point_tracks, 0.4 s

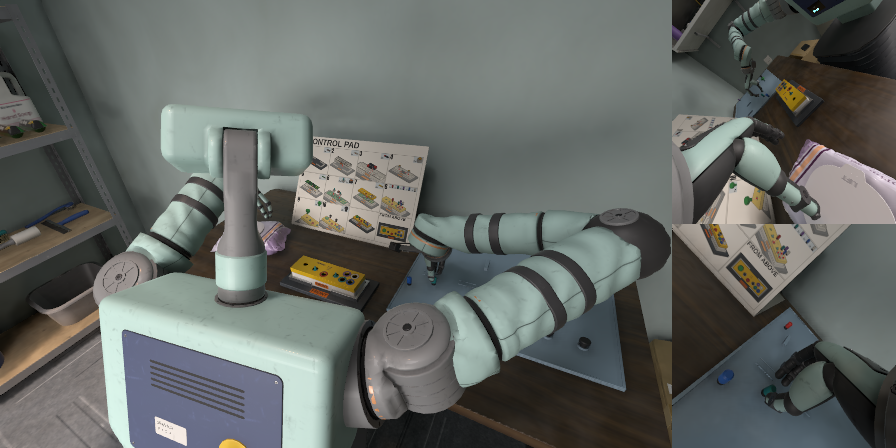R 240 120 825, 9 85 52, 50 -49 71, 20, tips 13 23 105, 17 56 105, 3 55 105. L -241 -33 991, 9 85 51, -88 -17 45, 81, tips 13 10 103, 18 -89 104, 3 -90 105. Base. Camera 1342, -9 -85 -52
0: (436.5, 231.0, 0.763)
1: (430.7, 277.0, 0.811)
2: (435.6, 267.3, 0.839)
3: (0.013, 0.023, 0.105)
4: (0.017, 0.056, 0.105)
5: (0.003, 0.055, 0.105)
10: (243.5, 173.7, 0.930)
11: (240.2, 208.9, 1.014)
12: (266.5, 214.4, 0.969)
13: (0.013, 0.010, 0.103)
14: (0.018, -0.089, 0.104)
15: (0.003, -0.090, 0.105)
base: (0.000, 0.000, 0.000)

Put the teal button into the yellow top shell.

0: (436.0, 234.8, 0.768)
1: (431.1, 278.6, 0.821)
2: (434.3, 272.2, 0.840)
3: (0.013, 0.030, 0.105)
4: (0.017, 0.048, 0.105)
5: (0.003, 0.047, 0.105)
10: (243.5, 173.7, 0.930)
11: (240.2, 209.0, 1.014)
12: (266.5, 214.4, 0.969)
